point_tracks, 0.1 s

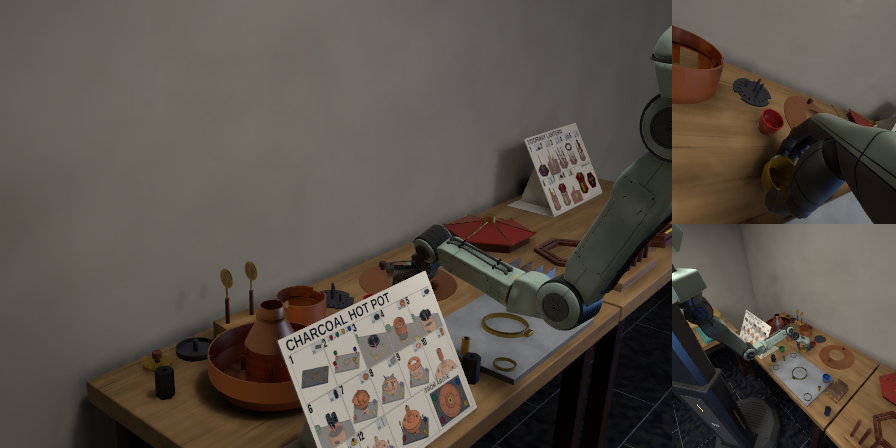R 173 220 1870, -2 94 34, -18 -34 92, 50, tips 19 19 149, 31 88 150, 8 88 150, -14 48 79. Base. Camera 872, 2 -94 -34
0: (406.9, 267.0, 1.829)
1: (408.2, 317.6, 1.837)
2: (400.7, 305.2, 1.902)
3: (0.019, 0.019, 0.149)
4: (0.031, 0.088, 0.150)
5: (0.008, 0.088, 0.150)
6: (-0.014, 0.048, 0.079)
base: (0.000, 0.000, 0.000)

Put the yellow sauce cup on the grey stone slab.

0: (407.2, 266.7, 1.829)
1: (407.5, 315.7, 1.845)
2: (401.8, 306.3, 1.894)
3: (0.020, 0.032, 0.147)
4: (0.030, 0.083, 0.149)
5: (0.008, 0.083, 0.148)
6: (-0.014, 0.048, 0.076)
